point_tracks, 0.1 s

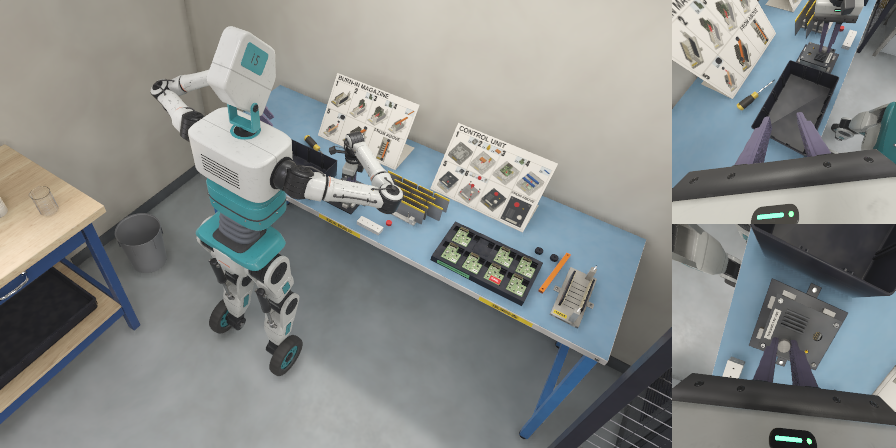R 61 -139 2077, -4 67 74, 33 -69 64, 22. L -271 -423 2059, 54 56 62, 0 74 -67, 48. Base. Camera 1505, 4 -67 -74
0: (351.5, 167.3, 1.988)
1: (348.1, 192.5, 2.063)
2: (351.3, 186.0, 2.090)
10: (249.7, 98.5, 1.985)
11: (268.0, 124.6, 2.037)
12: (269.4, 114.6, 2.082)
base: (0.000, 0.000, 0.000)

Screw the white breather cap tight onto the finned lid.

0: (351.6, 167.3, 1.988)
1: (346.5, 191.3, 2.068)
2: (352.8, 187.2, 2.085)
10: (249.6, 98.5, 1.985)
11: (268.0, 124.6, 2.037)
12: (269.4, 114.6, 2.082)
